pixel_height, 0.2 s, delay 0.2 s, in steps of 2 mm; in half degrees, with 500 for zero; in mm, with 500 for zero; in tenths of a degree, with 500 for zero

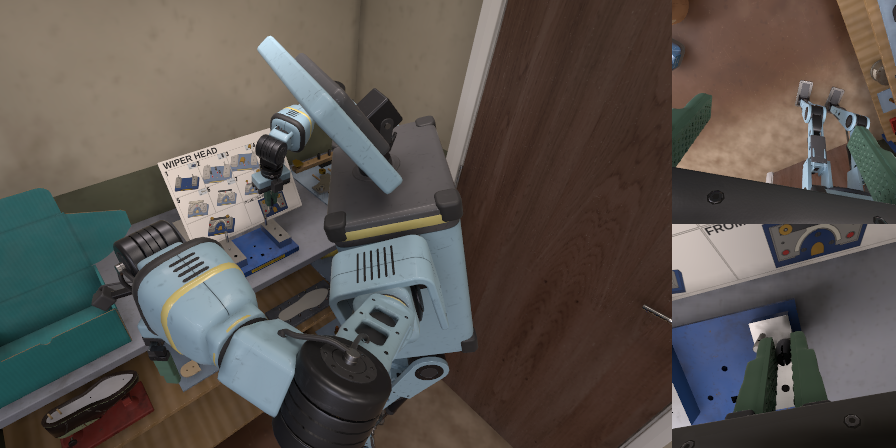R -189 776 1038, -10 98 15, 79 -1 62, 13. L -236 586 382, 0 100 0, 4 0 100, 110. Base. Camera 1770, 2 64 77, 100 -3 0

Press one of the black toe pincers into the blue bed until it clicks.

R252219488499500500487 L184342592500500500500 B500500500
